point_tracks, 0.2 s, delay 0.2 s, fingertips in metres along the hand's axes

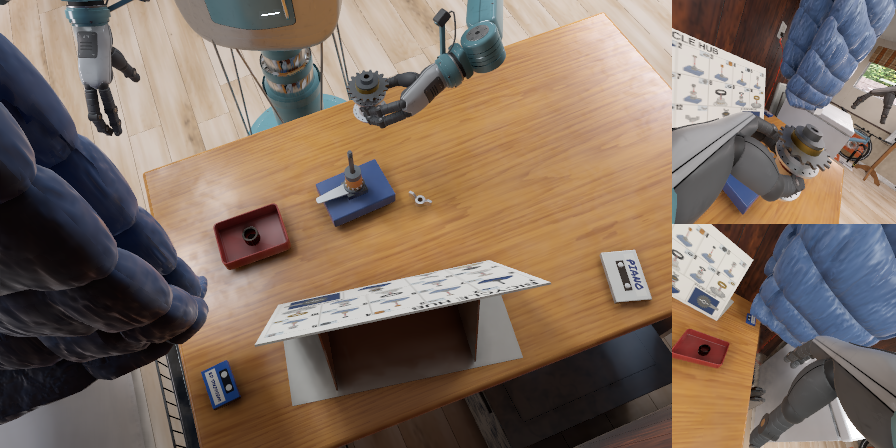R -371 -213 938, 10 46 88, -14 89 -44, 96, tips 15 -12 123, 21 106 124, 4 106 125. L 68 -234 1016, -85 1 53, 26 -87 42, 37, tips 15 -19 124, 23 -71 125, 6 -71 125. Base. Camera 988, -11 -46 -88
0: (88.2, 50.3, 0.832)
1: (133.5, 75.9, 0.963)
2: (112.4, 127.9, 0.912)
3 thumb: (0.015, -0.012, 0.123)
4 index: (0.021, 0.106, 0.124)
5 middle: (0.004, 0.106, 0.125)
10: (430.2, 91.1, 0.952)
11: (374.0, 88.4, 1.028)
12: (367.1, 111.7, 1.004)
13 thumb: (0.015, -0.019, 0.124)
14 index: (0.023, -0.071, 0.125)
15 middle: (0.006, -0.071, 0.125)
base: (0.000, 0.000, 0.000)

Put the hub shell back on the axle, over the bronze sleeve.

0: (88.0, 50.1, 0.832)
1: (133.4, 75.7, 0.963)
2: (112.3, 127.7, 0.912)
10: (415.1, 122.0, 0.892)
11: (359.5, 113.6, 0.969)
12: (350.8, 131.7, 0.953)
13 thumb: (0.022, -0.061, 0.107)
14 index: (0.022, -0.050, 0.119)
15 middle: (0.005, -0.049, 0.116)
